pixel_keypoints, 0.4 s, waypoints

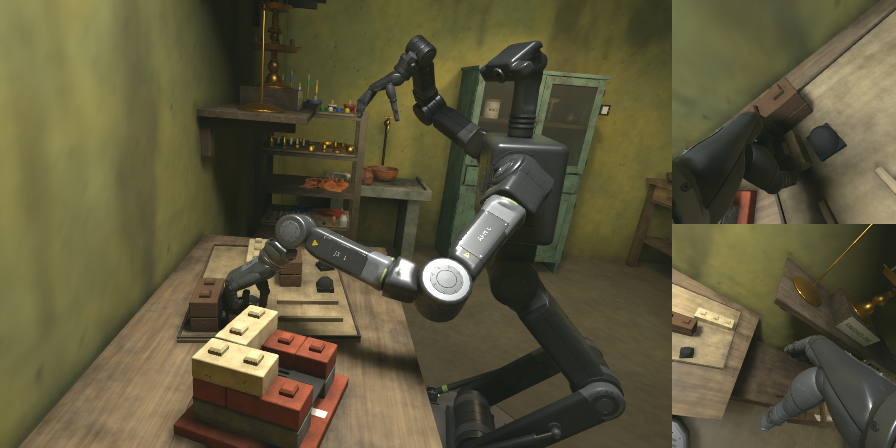R 131 -337 1340, -8 95 31, -97 -14 19, 96, tips 15 -12 123, 21 106 124, 4 106 125, -13 107 122, -28 104 102. L -198 190 933, -7 95 31, 100 5 8, 31, tips 15 -16 124, 15 -81 125, 6 -44 68, -10 -41 60, -21 -39 55. Base. Camera 1324, 8 -95 -31

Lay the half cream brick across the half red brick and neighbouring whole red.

R545277500559340500523335500 L409522483417601483400600484t502488498i501515498m500500495r500499496l500499497 B500500500
